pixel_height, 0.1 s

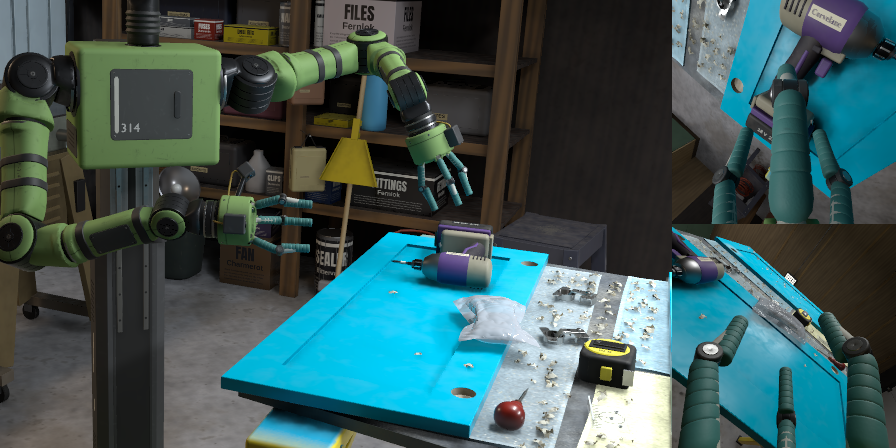R -28 413 1529, 100 1 -1, 0 -93 -36, 71. L 252 416 1787, 45 89 -12, -74 30 -60, 73. Camera 578, 1 26 97, 100 -5 0

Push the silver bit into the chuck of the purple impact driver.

R305224165 L451194171500500500500
